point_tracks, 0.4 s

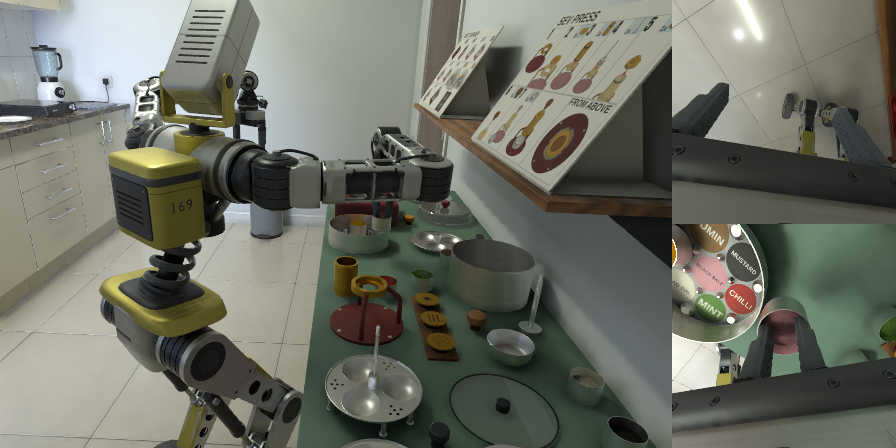R 125 -22 1215, -4 93 36, 82 23 -52, 24. L -285 -255 1476, -4 93 36, 77 25 -58, 110. Base. Camera 534, 4 -93 -36
0: (384.3, 171.7, 1.172)
1: (373.9, 213.1, 1.226)
2: (388.1, 216.6, 1.203)
10: (247.3, 108.5, 1.433)
11: (261.8, 148.9, 1.438)
12: (235.7, 142.9, 1.514)
base: (0.000, 0.000, 0.000)

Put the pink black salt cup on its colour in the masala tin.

0: (367.1, 164.0, 1.245)
1: (357.4, 203.1, 1.301)
2: (371.9, 206.7, 1.276)
10: (247.3, 108.5, 1.434)
11: (261.8, 148.9, 1.438)
12: (235.7, 142.9, 1.514)
